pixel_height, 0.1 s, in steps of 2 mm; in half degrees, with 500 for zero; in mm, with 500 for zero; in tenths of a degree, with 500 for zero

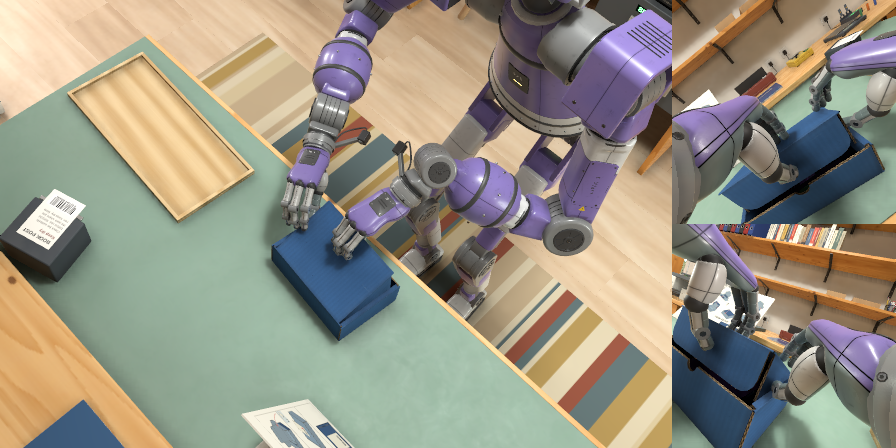R 44 1341 775, -4 74 -67, -40 -63 -67, 34, tips 17 28 122, 21 78 125, 4 77 125, -13 76 122. L 125 1321 719, -26 95 -18, 78 32 54, 41, tips 13 -18 124, 21 -74 125, 4 -75 125, -13 -70 121. Base. Camera 2167, 6 87 50, 100 -7 0

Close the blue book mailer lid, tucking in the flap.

R307219411500500500518t498483503i500501500m500502500r500504500 L351240418494500509485t502492499i500503500m500501500r500500500 B500500500
